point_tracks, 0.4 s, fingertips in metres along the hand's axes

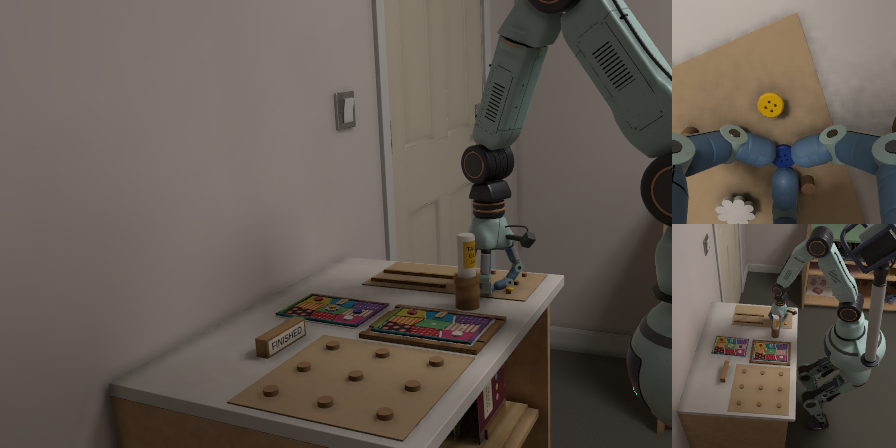R 300 130 1393, 7 97 21, -99 10 -13, 13, tips 0 -15 132, 12 7 131, -12 8 131. Base. Camera 1253, -7 -97 -22
0: (488.2, 229.7, 1.367)
1: (497.7, 288.8, 1.395)
2: (481.3, 290.7, 1.390)
3 thumb: (0.000, -0.015, 0.132)
4 index: (0.012, 0.007, 0.131)
5 middle: (-0.012, 0.008, 0.131)
base: (0.000, 0.000, 0.000)

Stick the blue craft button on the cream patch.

0: (488.0, 218.0, 1.361)
1: (497.0, 277.7, 1.389)
2: (481.8, 279.4, 1.385)
3 thumb: (0.000, -0.013, 0.132)
4 index: (0.011, 0.007, 0.131)
5 middle: (-0.012, 0.006, 0.131)
